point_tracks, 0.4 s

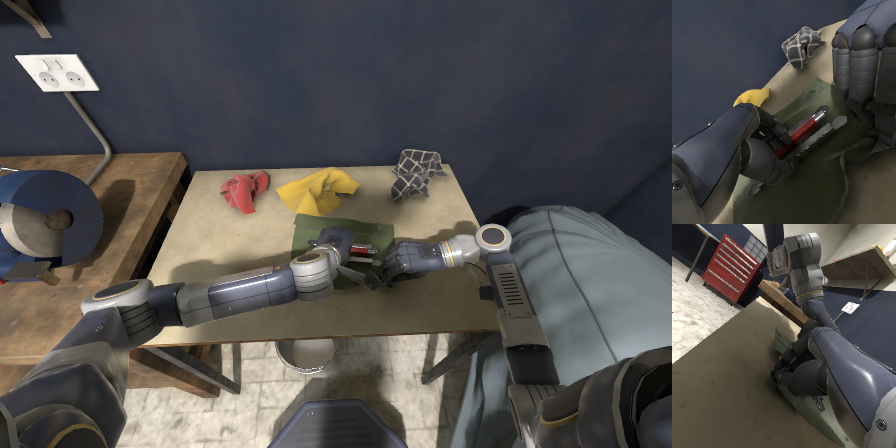R 125 135 641, -52 56 64, -85 -32 -42, 0, tips 16 47 123, 22 58 126, 4 44 124, -13 47 122, -28 49 109. L 21 78 684, 8 41 91, -28 88 -37, 20, tips 15 -29 125, 21 -64 125, 4 -64 125, -13 -65 122, -28 -66 110. Base. Head -3 50. Camera 1401, 0 -64 -77
0: (424.1, 254.9, 0.564)
1: (390.4, 280.3, 0.645)
2: (384.0, 278.4, 0.636)
3: (0.016, 0.047, 0.123)
4: (0.022, 0.058, 0.126)
5: (0.004, 0.044, 0.124)
6: (-0.013, 0.047, 0.122)
7: (-0.028, 0.049, 0.109)
10: (340.4, 236.2, 0.575)
11: (341.2, 260.6, 0.677)
12: (345.4, 246.2, 0.692)
13: (0.015, -0.029, 0.125)
14: (0.021, -0.064, 0.125)
15: (0.004, -0.064, 0.125)
16: (-0.013, -0.065, 0.122)
17: (-0.028, -0.066, 0.110)
base: (0.000, 0.000, 0.000)
head: (-0.054, 0.872)

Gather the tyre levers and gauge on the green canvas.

0: (424.2, 254.9, 0.564)
1: (390.4, 280.3, 0.645)
2: (384.0, 278.4, 0.636)
3: (0.018, 0.065, 0.115)
4: (0.020, 0.045, 0.121)
5: (0.004, 0.041, 0.122)
6: (-0.013, 0.048, 0.122)
7: (-0.028, 0.050, 0.109)
10: (340.7, 227.1, 0.561)
11: (340.6, 256.4, 0.658)
12: (345.4, 242.3, 0.675)
16: (-0.013, -0.064, 0.122)
